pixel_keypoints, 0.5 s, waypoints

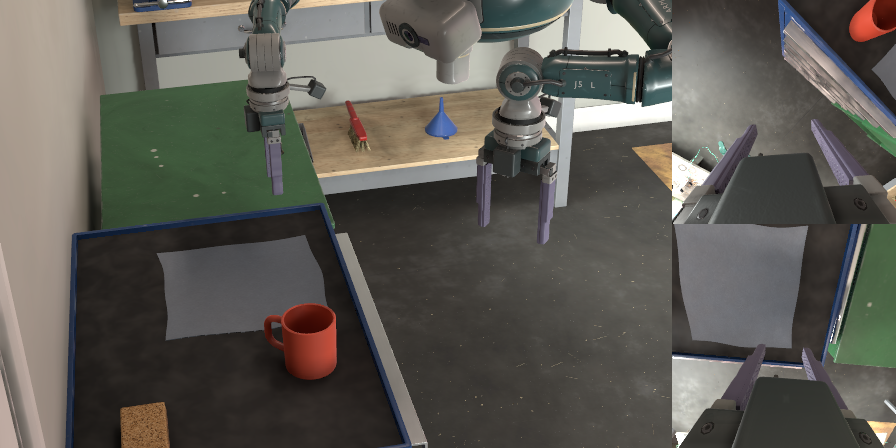R -104 -77 1897, 4 86 51, -19 -50 85, 54. L 248 2 1569, 4 86 51, -82 -26 50, 80. Camera 1036, -3 -86 -51

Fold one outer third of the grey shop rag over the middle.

R435377514 L677437517642533516705562517
